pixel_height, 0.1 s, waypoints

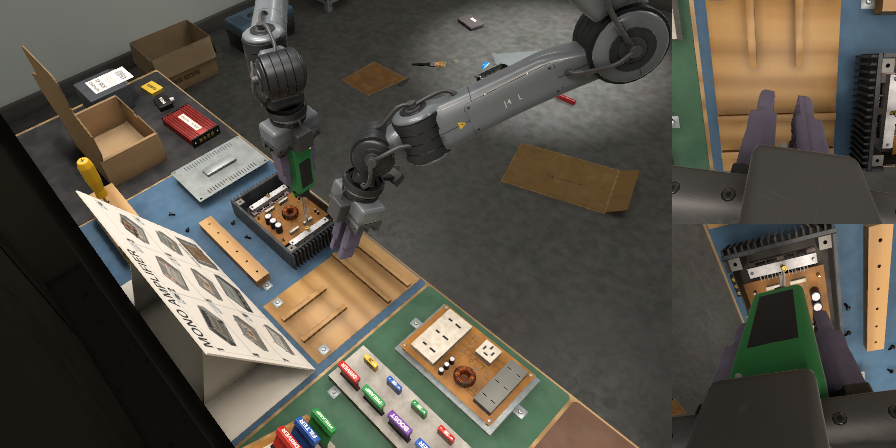R -117 666 729, 0 100 1, -77 1 -63, 46. L -36 735 595, -29 94 -17, -51 0 86, 17. Base. Camera 868, -5 75 66, 100 7 0

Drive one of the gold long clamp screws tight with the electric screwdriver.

R296174192500499500491 L341246133500500500500
